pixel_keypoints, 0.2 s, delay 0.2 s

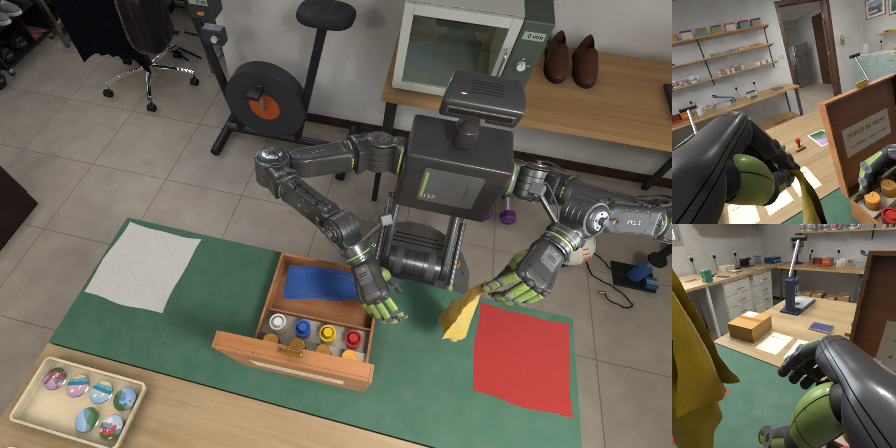R 147 181 930, 64 55 54, -2 71 -70, 56, tips 15 11 125, 21 82 126, 4 83 125, -13 83 122, -27 85 110. L 303 126 787, -61 55 56, 37 -42 83, 0, tips 13 -47 123, 23 -50 126, 3 -45 124, -12 -47 122, -28 -48 110. Base. Camera 1864, 1 -54 -84

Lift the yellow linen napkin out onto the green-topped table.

R531578500561593503564638497t500500500i500500500m500500500r500500500l500500500 L708548500t506473485i496521491m502507496r500499500l500500500 B500500500
